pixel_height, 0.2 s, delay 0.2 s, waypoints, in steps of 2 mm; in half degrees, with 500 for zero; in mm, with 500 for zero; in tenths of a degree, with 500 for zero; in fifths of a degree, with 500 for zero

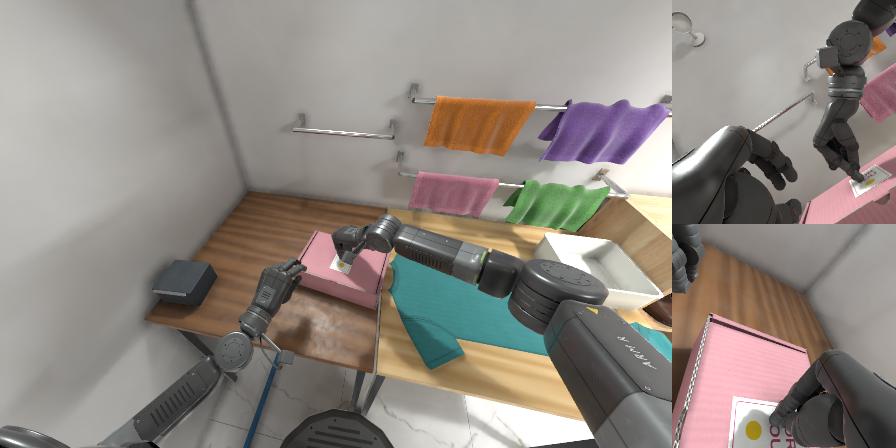R 14 571 468, -9 99 9, -69 -13 71, 0, tips 8 51 120, 18 41 122, 6 44 73, -10 41 64, -22 39 58. L -98 518 362, 35 51 78, -22 86 -47, 15, tips 15 -31 124, 24 -62 125, 6 -62 125, -10 -40 66, -22 -39 59. Base. Head 8 42. Camera 1427, 0 68 73, 100 0 0

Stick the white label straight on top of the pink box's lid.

R340254428501500501500t507492503i499510504m500499500r500500501l500500502 L298273454500499500501t500501500i500500500m500500500r500500500l500500500 B501501500
